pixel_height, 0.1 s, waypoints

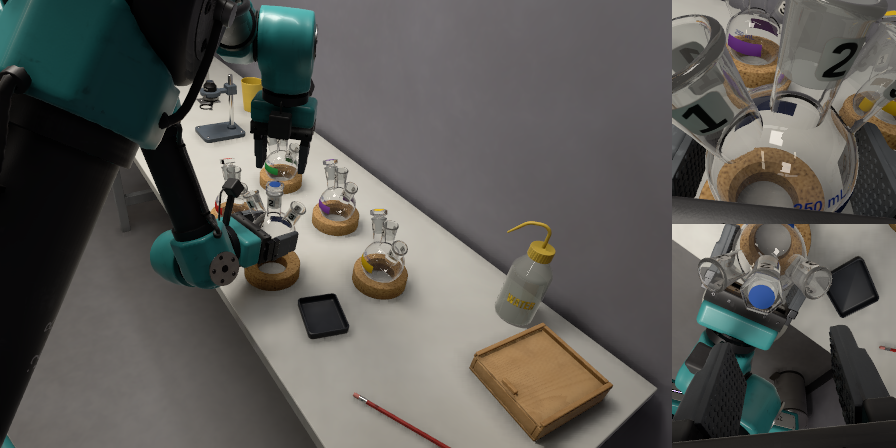R -51 358 672, -1 100 -2, 100 1 -8, 57. L -63 519 694, 68 17 71, 72 0 -69, 84. Camera 625, 6 58 81, 99 -10 0

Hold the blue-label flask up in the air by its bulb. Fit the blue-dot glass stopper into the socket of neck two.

R297167281501500500500 L272242074500500500485
